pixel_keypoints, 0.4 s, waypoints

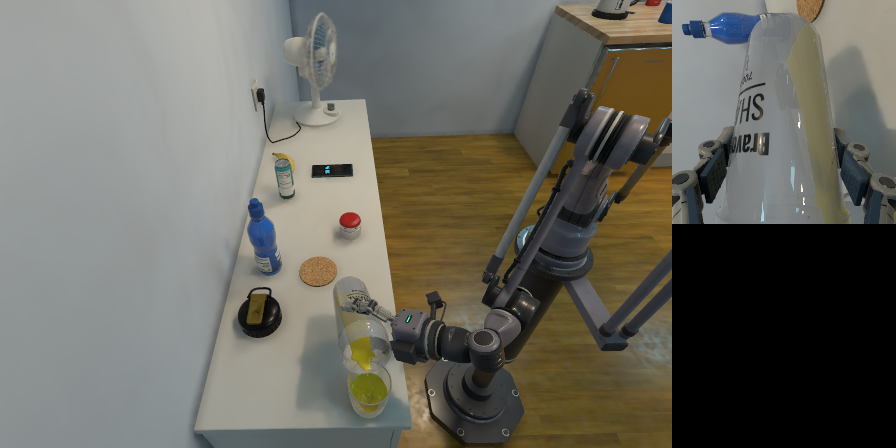R 37 189 695, -80 -1 60, 33 83 45, 81. Camera 1558, -4 -72 -69

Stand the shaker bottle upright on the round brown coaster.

R569628530506598550520660506
